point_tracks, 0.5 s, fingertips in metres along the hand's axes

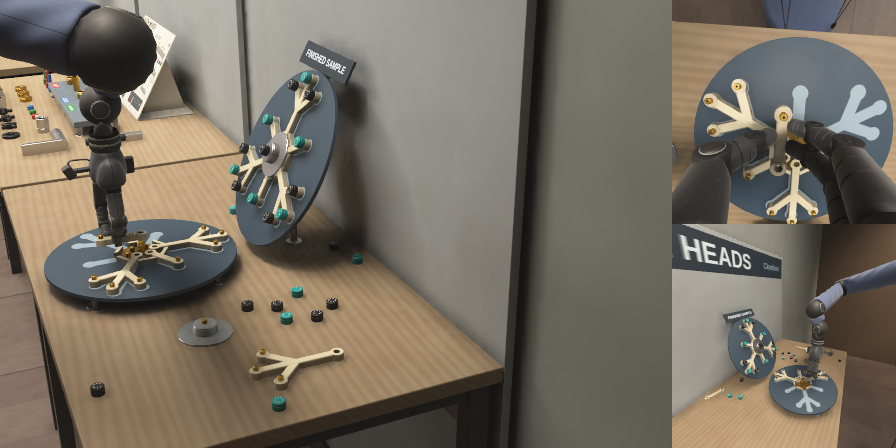R -438 16 1829, 0 91 42, -39 -38 84, 9, tips 0 -20 175, 15 13 177, -15 12 177. Base. Camera 822, -2 -92 -39
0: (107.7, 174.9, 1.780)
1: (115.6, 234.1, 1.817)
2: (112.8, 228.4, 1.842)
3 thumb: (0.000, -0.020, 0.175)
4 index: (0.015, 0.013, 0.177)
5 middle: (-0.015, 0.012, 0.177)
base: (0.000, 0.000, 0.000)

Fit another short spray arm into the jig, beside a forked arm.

0: (93.4, 180.9, 1.801)
1: (100.7, 238.5, 1.842)
2: (98.8, 234.6, 1.859)
3 thumb: (0.000, 0.008, 0.163)
4 index: (0.015, -0.008, 0.168)
5 middle: (-0.015, -0.009, 0.167)
